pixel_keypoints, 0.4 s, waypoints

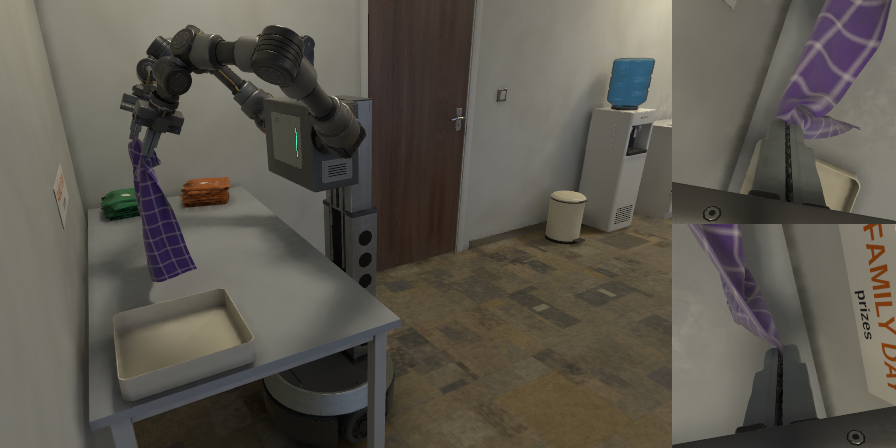R -640 -278 1422, -23 97 1, -84 -19 -51, 2. L -489 -191 1167, -45 80 40, 78 13 62, 2. Base. Camera 1454, -2 -93 -36

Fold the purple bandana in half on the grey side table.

R306311498303368501293364497 L326329501318394503307390500
